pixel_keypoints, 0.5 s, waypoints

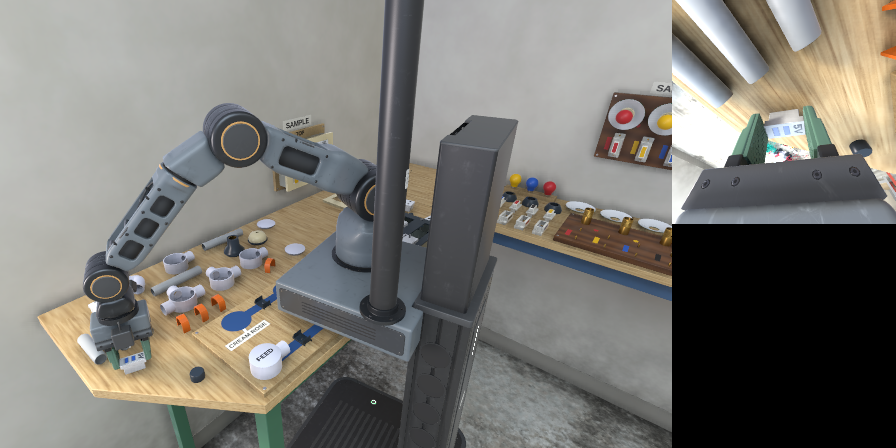R -409 260 784, -1 89 46, 89 -20 41, 46. Base. Camera 626, 0 -89 -46

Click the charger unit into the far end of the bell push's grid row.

R279608489280687493308674486 B500500500
